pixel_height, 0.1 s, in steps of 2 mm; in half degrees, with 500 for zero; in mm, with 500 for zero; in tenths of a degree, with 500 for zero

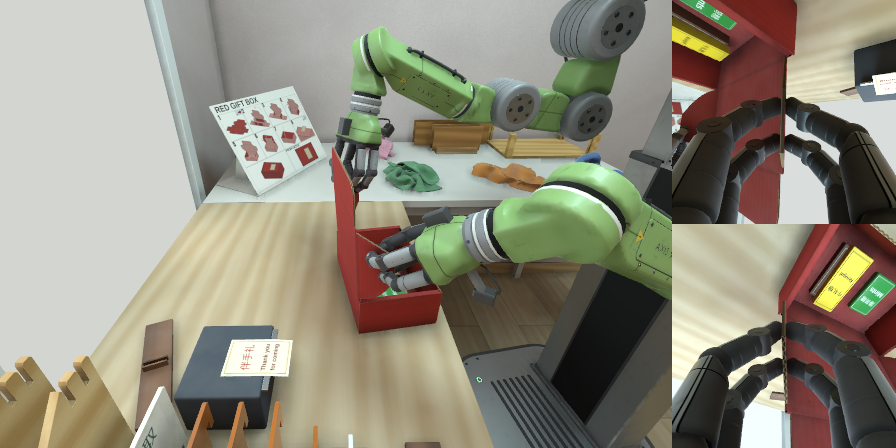R 25 297 655, -19 97 -17, 62 -1 -78, 0, tips 19 -6 147, 18 7 147, -18 8 146, -18 -6 146. L 67 310 403, -63 60 49, -58 5 -82, 0, tips 18 6 147, 18 -8 147, -18 -7 146, -18 6 146. Base. Camera 1258, 0 51 86, 100 1 0

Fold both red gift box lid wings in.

R352188480500547504501t500513494i500483492m500485493r500516492 L386258474498461502501t500487494i500518492m500517492r500486493 B500500500
